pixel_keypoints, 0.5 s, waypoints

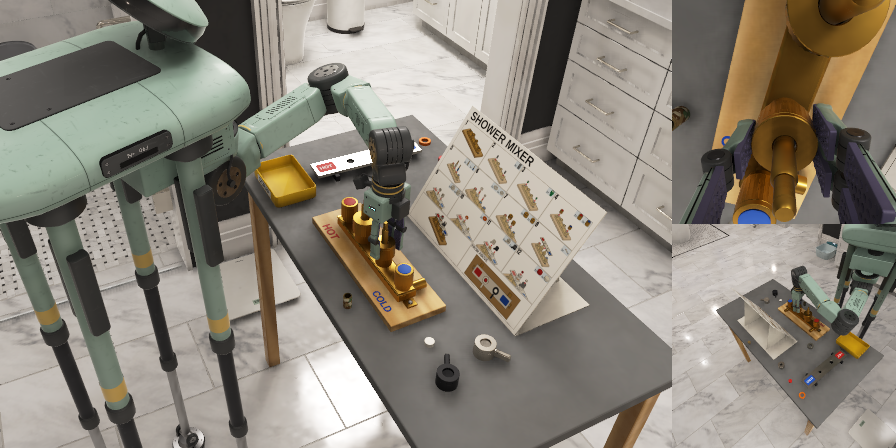R 102 43 1403, 0 77 64, 72 -45 53, 43. Base. Camera 1022, 0 -77 -64

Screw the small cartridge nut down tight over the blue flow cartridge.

R550462500535541498559517502 B500500500
